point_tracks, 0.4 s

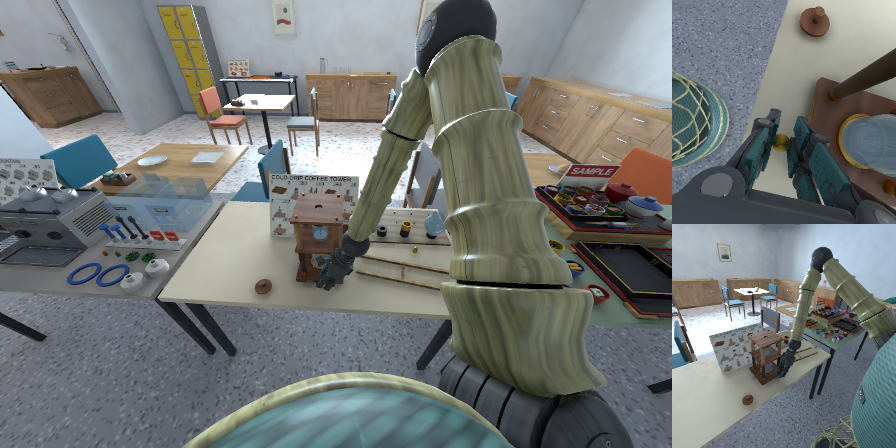R -41 209 811, -43 66 62, 7 -66 75, 20. Base. Head -27 41. Camera 770, 0 -76 -66
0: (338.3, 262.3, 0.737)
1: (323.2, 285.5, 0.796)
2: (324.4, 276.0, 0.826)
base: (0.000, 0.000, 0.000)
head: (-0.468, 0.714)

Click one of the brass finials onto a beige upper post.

0: (340.5, 252.3, 0.665)
1: (324.3, 277.5, 0.727)
2: (324.2, 272.4, 0.742)
